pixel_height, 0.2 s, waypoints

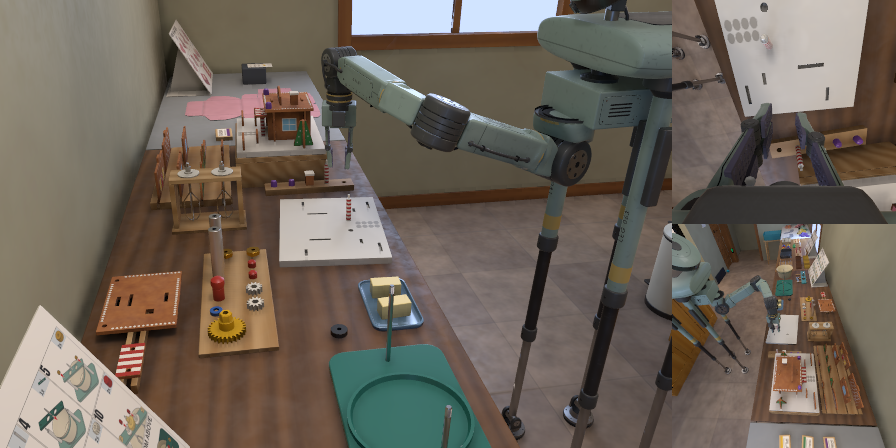R 10 539 1445, 0 100 -2, -100 0 3, 30. Base. Camera 678, 0 45 89, 100 -1 0

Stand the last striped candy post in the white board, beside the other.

R333151141500501501500
